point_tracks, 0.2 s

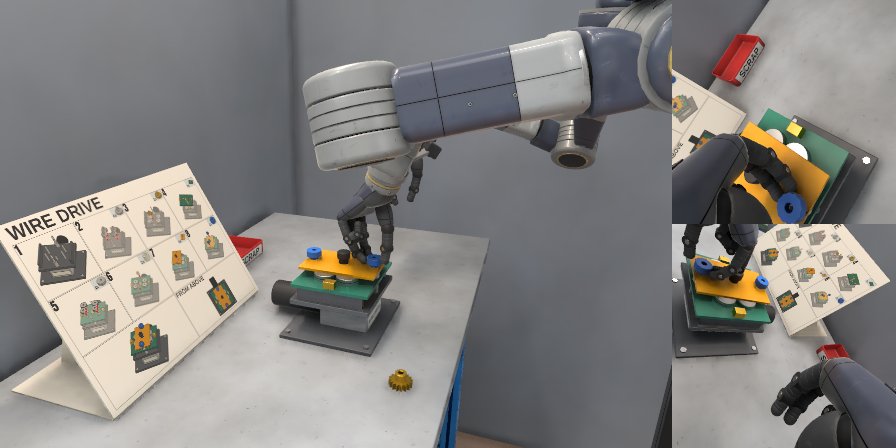R 146 -60 1130, 0 94 33, -91 14 -38, 28, tips 15 25 125, 24 68 126, 6 69 126, -10 40 67, -21 39 60. L 68 55 896, 15 98 16, 69 1 -73, 28, tips 14 -25 124, 24 -68 125, 6 -67 125, -10 -42 60, -22 -40 55. Base. Camera 486, 0 -94 -33
0: (403.0, 142.2, 1.091)
1: (410.1, 194.9, 1.139)
2: (391.3, 197.4, 1.121)
3: (0.015, 0.025, 0.125)
4: (0.024, 0.068, 0.126)
5: (0.006, 0.069, 0.126)
6: (-0.010, 0.040, 0.067)
7: (-0.021, 0.039, 0.060)
10: (363.8, 187.1, 0.877)
11: (383.8, 255.2, 0.878)
12: (363.7, 253.7, 0.913)
13: (0.014, -0.025, 0.124)
14: (0.024, -0.068, 0.125)
15: (0.006, -0.067, 0.125)
16: (-0.010, -0.042, 0.060)
17: (-0.022, -0.040, 0.055)
base: (0.000, 0.000, 0.000)

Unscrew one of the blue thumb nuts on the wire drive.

0: (402.6, 142.4, 1.091)
1: (409.7, 195.0, 1.140)
2: (391.0, 197.5, 1.121)
7: (-0.022, 0.039, 0.059)
10: (368.3, 186.2, 0.883)
11: (378.9, 256.3, 0.875)
12: (367.5, 252.4, 0.920)
13: (0.015, -0.026, 0.124)
15: (0.006, -0.069, 0.126)
16: (-0.010, -0.041, 0.061)
17: (-0.021, -0.039, 0.058)
